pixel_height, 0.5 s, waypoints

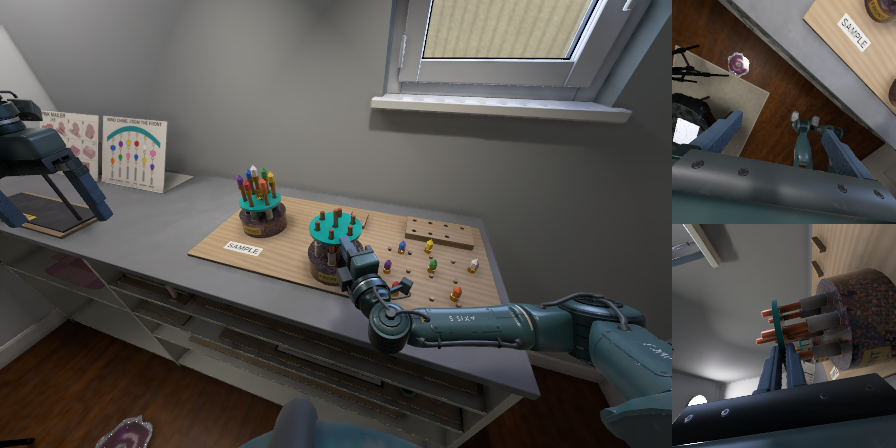R 20 351 399, -30 -1 95, -1 100 0, 8. L -424 199 295, 0 100 0, 99 0 14, 110. Base. Head -8 36. Camera 496, 0 59 81, 100 0 0

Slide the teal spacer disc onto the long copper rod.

R344253116500499500492 L058214296 B500500500 E499500
